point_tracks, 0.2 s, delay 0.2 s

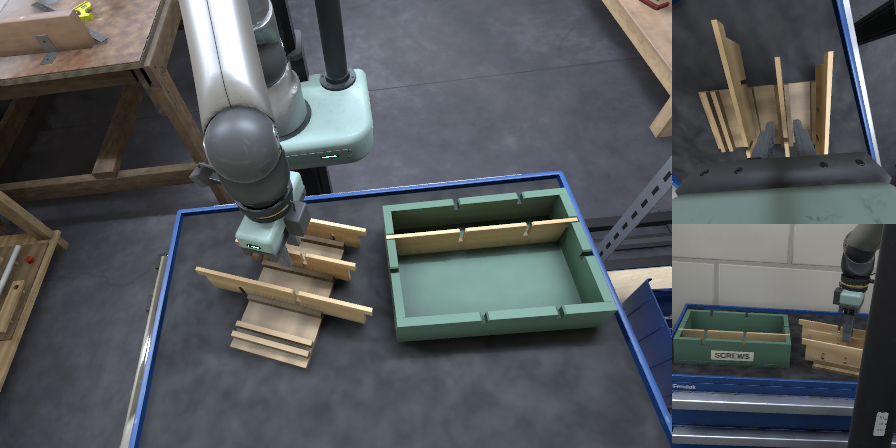R -70 38 617, 11 53 84, 29 -82 49, 26. Camera 596, -12 -54 -83
0: (267.3, 201.7, 0.517)
1: (282.1, 262.0, 0.606)
2: (292.9, 235.4, 0.628)

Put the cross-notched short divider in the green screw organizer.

0: (272.2, 212.2, 0.536)
1: (285.9, 269.2, 0.625)
2: (296.2, 243.2, 0.648)
